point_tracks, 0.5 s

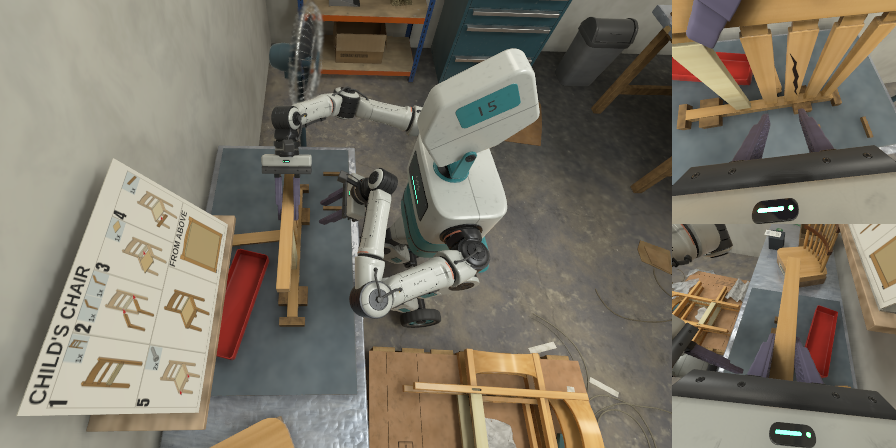R -133 -24 958, -2 96 27, -100 -1 -4, 32. L -36 -38 1088, -61 27 74, 4 -93 38, 54. Base. Camera 1897, 4 -47 -88
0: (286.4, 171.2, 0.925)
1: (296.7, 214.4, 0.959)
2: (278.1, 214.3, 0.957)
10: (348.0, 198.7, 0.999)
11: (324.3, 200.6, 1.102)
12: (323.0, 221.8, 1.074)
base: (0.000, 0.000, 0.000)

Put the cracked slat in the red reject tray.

0: (276.9, 162.0, 0.864)
1: (286.0, 208.0, 0.898)
2: (278.1, 208.7, 0.896)
10: (340.6, 198.6, 1.054)
11: (317.6, 202.3, 1.154)
12: (316.6, 222.0, 1.122)
